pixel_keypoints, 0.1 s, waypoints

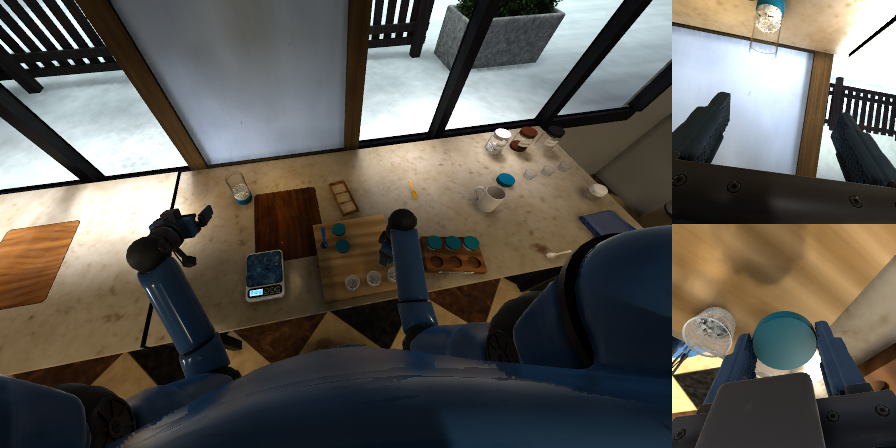R 187 113 879, 0 54 84, 57 -69 44, 57. L -422 -30 709, -15 -42 90, -98 16 -10, 94. Base. Head -10 57. Camera 894, 0 -54 -84

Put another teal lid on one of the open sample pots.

R558530486547564490556544485 L336511501 B500500500 E500496
